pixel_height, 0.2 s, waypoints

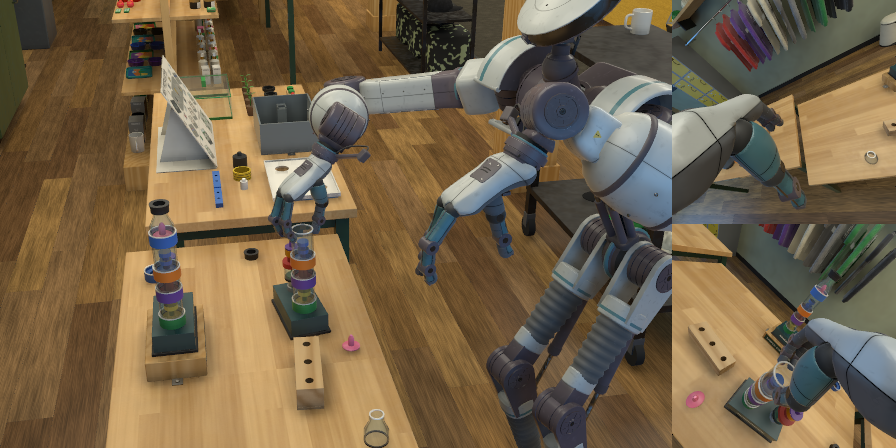R -86 867 1678, 0 100 -1, -88 -1 -48, 41, tips 20 25 152, 34 87 154, 9 87 153. L 190 621 1107, -1 100 -1, 90 1 43, 119, tips 22 14 152, 30 -130 154, 6 -130 154. Base. Camera 1123, 0 45 89, 100 1 0

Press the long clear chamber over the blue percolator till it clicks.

R301232250501500500499t500499500i500501500 L464257503501500499500 B501500500
